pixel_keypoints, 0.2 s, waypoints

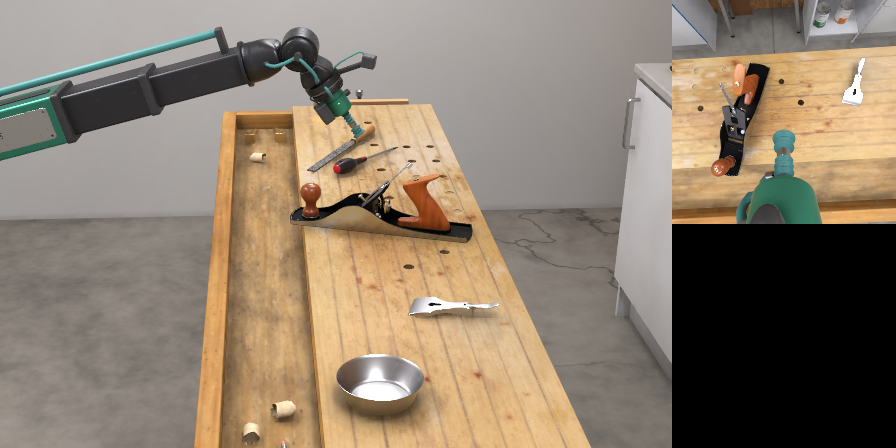R 43 -166 2064, 56 75 35, 20 29 -94, 40. Camera 1866, 1 -92 -40

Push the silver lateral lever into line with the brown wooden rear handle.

R497290524529359524538369525
